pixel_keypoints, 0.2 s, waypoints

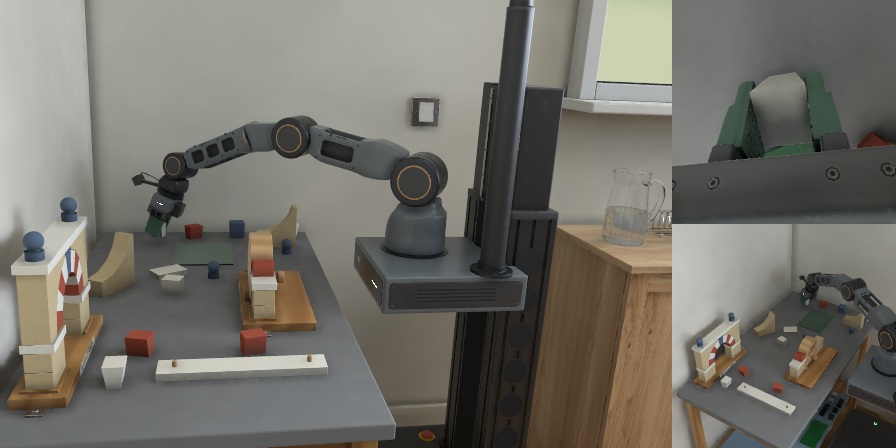R -482 10 1716, -42 86 28, 14 -24 96, 33. Base. Camera 510, 5 -97 -25

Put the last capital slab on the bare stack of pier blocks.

R332451420314517424315514407 B500500500
